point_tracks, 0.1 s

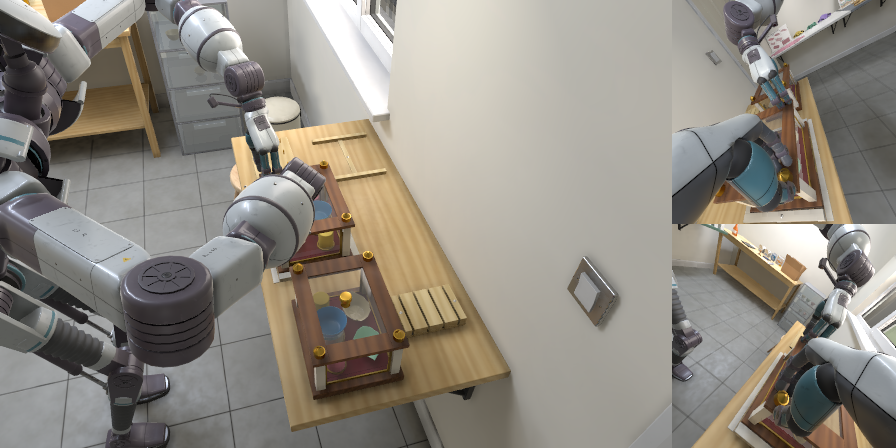R -135 5 1284, 1 71 70, -37 -65 67, 22, tips 20 36 153, 34 78 154, 9 79 154. L -200 -150 1443, -2 72 69, -56 -58 59, 24, tips 22 -36 153, 33 -80 154, 9 -80 154. Base. Camera 1067, 1 -72 -70
0: (276.8, 188.4, 1.200)
1: (283.5, 230.5, 1.270)
2: (278.5, 219.6, 1.298)
3: (0.020, 0.036, 0.153)
4: (0.034, 0.078, 0.154)
5: (0.009, 0.079, 0.154)
10: (260.1, 133.6, 1.360)
11: (259.9, 165.5, 1.456)
12: (267.5, 173.6, 1.430)
13: (0.022, -0.036, 0.153)
14: (0.033, -0.080, 0.154)
15: (0.009, -0.080, 0.154)
base: (0.000, 0.000, 0.000)

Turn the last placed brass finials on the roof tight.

0: (277.2, 188.6, 1.201)
1: (285.3, 230.2, 1.272)
2: (276.9, 220.7, 1.297)
4: (0.034, 0.075, 0.154)
10: (259.6, 133.5, 1.360)
11: (258.4, 166.2, 1.454)
12: (268.9, 172.8, 1.432)
